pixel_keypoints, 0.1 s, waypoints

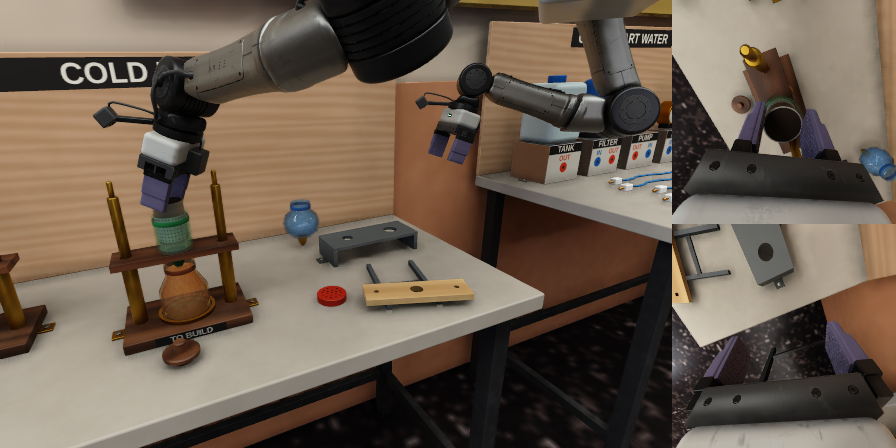R 267 -170 947, -30 92 25, -20 -32 93, 94. L -273 -44 619, -35 87 35, 10 -34 94, 44. Camera 386, -3 -94 -34

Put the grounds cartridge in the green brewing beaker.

R627321499620400500598389500 L345358505338458497320473513
